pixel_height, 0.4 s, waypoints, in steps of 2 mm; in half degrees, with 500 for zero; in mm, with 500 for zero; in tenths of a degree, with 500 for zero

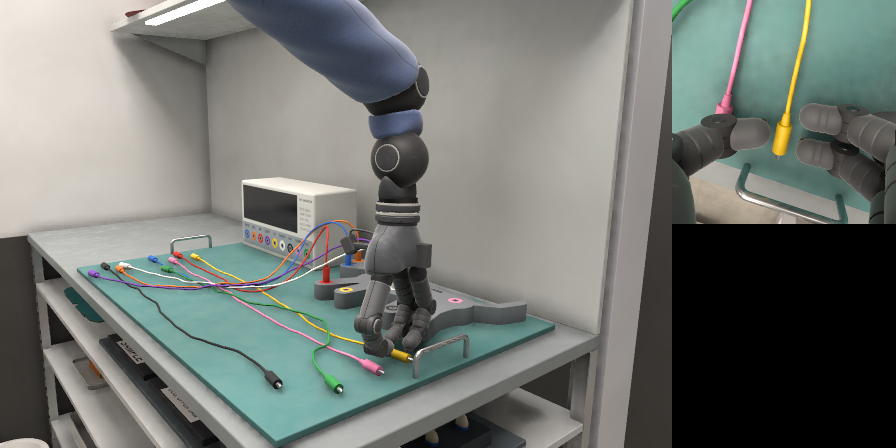R 80 317 709, -2 100 -9, 58 8 81, 20, tips 0 -22 158, 15 21 160, -15 21 160. Base. Camera 1230, 0 19 98, 100 0 0

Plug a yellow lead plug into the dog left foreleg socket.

R391356452500500500500t500500500i500500500m500500500
